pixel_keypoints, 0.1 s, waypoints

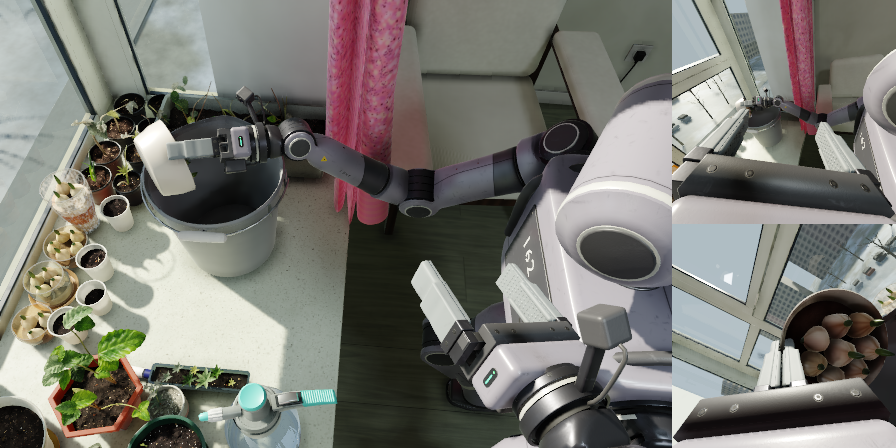R -271 -122 871, -96 14 -23, -24 -3 97, 6. L 130 55 499, -31 -62 72, 90 6 43, 94. Camera 1060, 3 -56 -83

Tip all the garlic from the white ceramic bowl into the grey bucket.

R420388522351377514351381507 L707741500
